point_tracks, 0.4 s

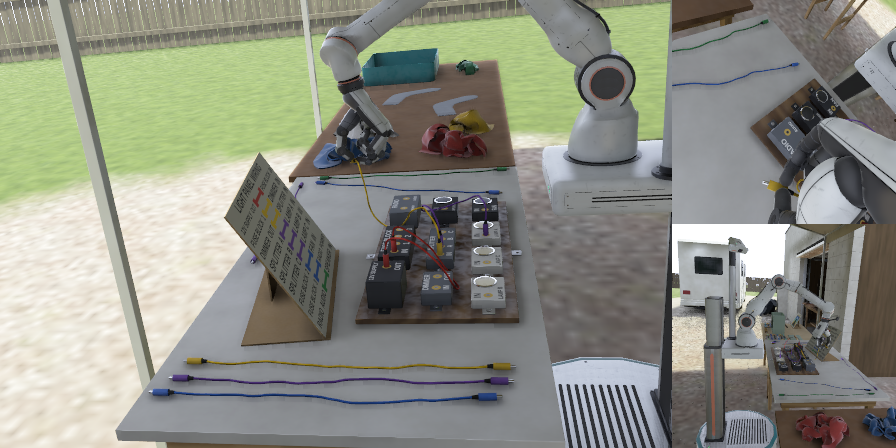R 45 -152 1805, -35 89 30, 93 30 19, 0, tips 25 52 154, 27 78 156, 9 64 89, -14 61 79, -31 60 72. Base. Camera 687, -11 -93 -36
0: (370.0, 118.9, 1.769)
1: (349.0, 161.7, 1.804)
2: (356.3, 164.3, 1.807)
3: (0.025, 0.052, 0.154)
4: (0.027, 0.078, 0.156)
5: (0.009, 0.064, 0.089)
6: (-0.014, 0.061, 0.079)
7: (-0.031, 0.060, 0.072)
base: (0.000, 0.000, 0.000)

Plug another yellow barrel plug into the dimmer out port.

0: (383.5, 99.4, 1.711)
1: (353.9, 140.3, 1.730)
2: (361.1, 144.6, 1.730)
3: (0.026, 0.063, 0.149)
4: (0.028, 0.068, 0.151)
6: (-0.014, 0.062, 0.079)
7: (-0.030, 0.059, 0.073)
